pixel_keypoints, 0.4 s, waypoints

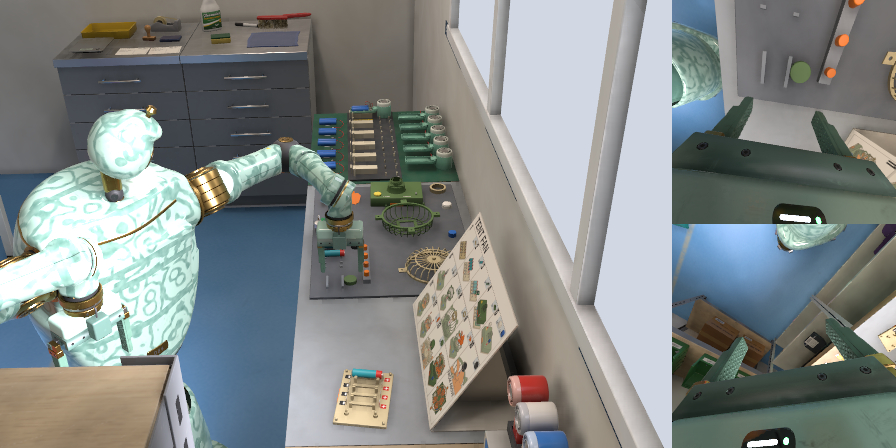R -410 239 1277, 3 86 51, 63 -41 66, 110. L 15 106 1856, 5 87 50, 100 -1 -7, 83. Base. Camera 1113, -3 -86 -50

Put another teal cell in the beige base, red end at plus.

R249621500230736500293676500 L494464578515520577478523574 B500500500
